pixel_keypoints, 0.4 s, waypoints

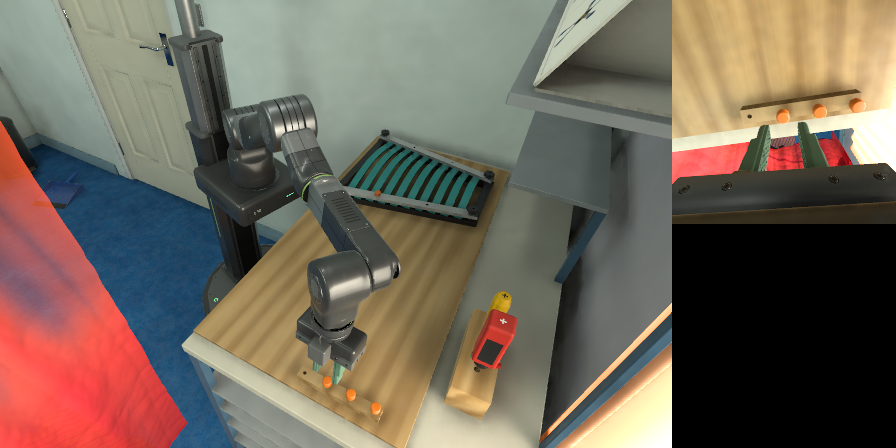R -15 263 694, -7 80 59, 84 37 -40, 31. Base. Camera 745, 1 -74 -67

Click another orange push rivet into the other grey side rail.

R495669537 B500500500
